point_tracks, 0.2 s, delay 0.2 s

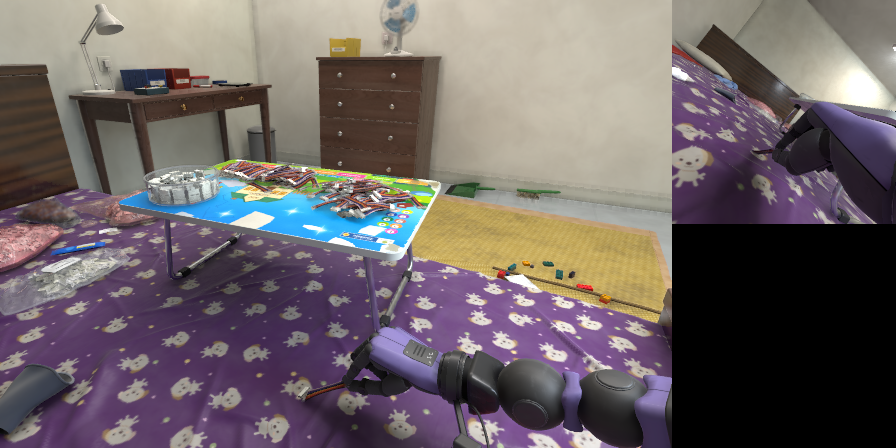R 25 227 563, -60 56 57, -63 -77 8, 0, tips 17 43 123, 19 53 120, 7 33 71, -8 29 64, -17 31 56. Base. Camera 494, -1 -92 -40
0: (410.8, 348.4, 0.494)
1: (356.3, 384.6, 0.562)
2: (347.5, 373.6, 0.564)
3: (0.017, 0.043, 0.123)
4: (0.019, 0.053, 0.120)
5: (0.007, 0.033, 0.071)
6: (-0.008, 0.029, 0.064)
7: (-0.017, 0.031, 0.056)
base: (0.000, 0.000, 0.000)

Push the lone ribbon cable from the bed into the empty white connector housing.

0: (408.7, 346.8, 0.495)
1: (354.5, 383.1, 0.563)
2: (345.8, 372.1, 0.564)
3: (0.024, 0.067, 0.111)
4: (0.020, 0.035, 0.112)
6: (-0.008, 0.029, 0.062)
7: (-0.016, 0.031, 0.057)
